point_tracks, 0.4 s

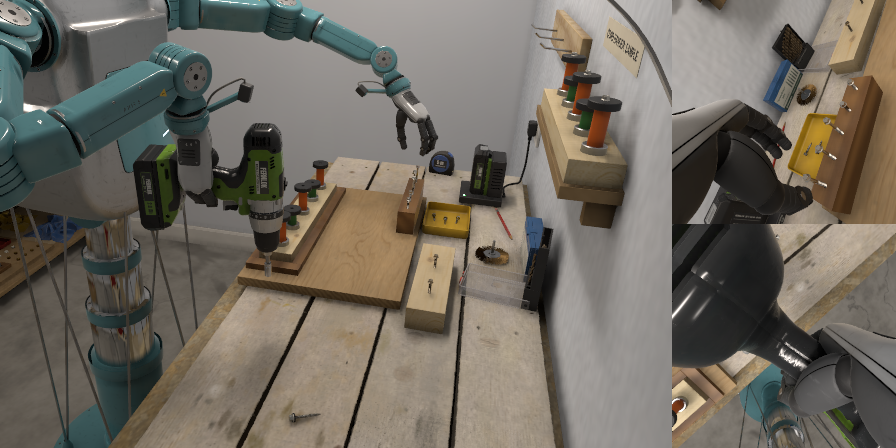R -203 -59 997, 7 29 95, -11 95 -28, 0, tips 14 58 109, 21 44 88, 5 37 78. L 194 -192 1491, 7 88 47, -69 -30 66, 48, tips 15 -16 124, 21 -78 126, 4 -78 126. Base. Camera 648, 3 -90 -44
0: (191.9, 159.6, 0.883)
1: (214.3, 182.1, 1.000)
2: (212.3, 193.3, 0.994)
3: (0.014, 0.058, 0.109)
4: (0.021, 0.044, 0.088)
5: (0.005, 0.037, 0.078)
10: (412.4, 99.1, 1.434)
11: (402.5, 143.3, 1.513)
12: (423.6, 149.0, 1.468)
13: (0.015, -0.016, 0.124)
14: (0.021, -0.078, 0.126)
15: (0.004, -0.078, 0.126)
base: (0.000, 0.000, 0.000)

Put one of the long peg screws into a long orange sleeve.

0: (190.3, 155.5, 0.881)
1: (213.4, 180.0, 0.998)
2: (211.5, 191.1, 0.991)
3: (0.020, 0.090, 0.080)
4: (0.019, 0.033, 0.075)
5: (0.006, 0.035, 0.069)
10: (415.7, 99.0, 1.433)
11: (405.6, 143.2, 1.512)
12: (427.6, 148.5, 1.470)
13: (0.015, -0.016, 0.125)
